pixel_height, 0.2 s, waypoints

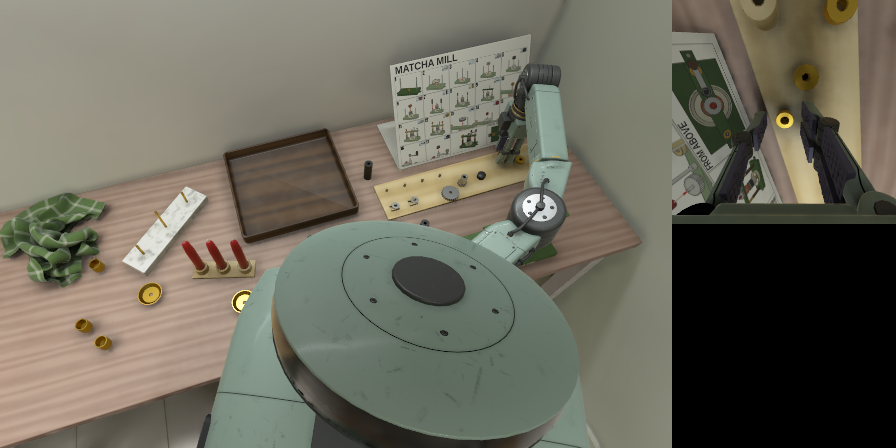R 457 907 765, 0 100 0, 6 0 -100, 40. Base. Camera 941, -1 86 51, 100 1 0

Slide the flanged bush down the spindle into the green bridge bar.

R502150034500500500469 B500500500
